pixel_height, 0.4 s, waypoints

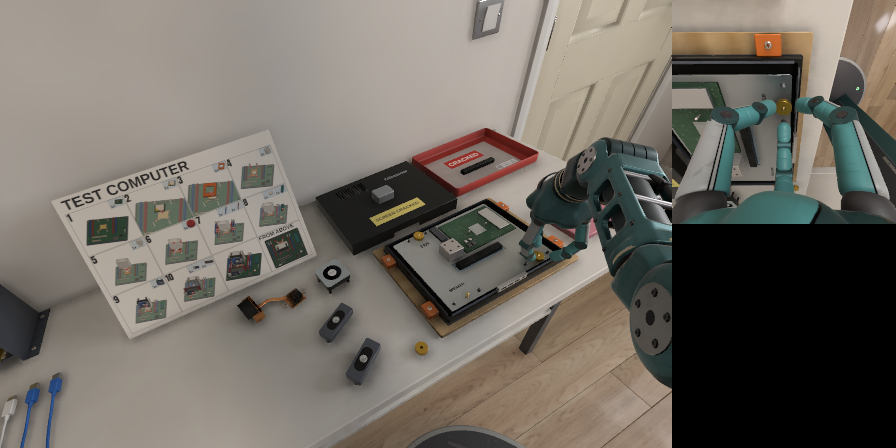R 334 506 429, 0 100 -1, -8 -1 -100, 29, tips 0 -20 153, 21 12 154, -20 12 154. Base. Camera 559, -9 67 74, 99 13 0

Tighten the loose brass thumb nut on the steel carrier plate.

R540247055501411500497t500499500i497498499m502499499 B500500500
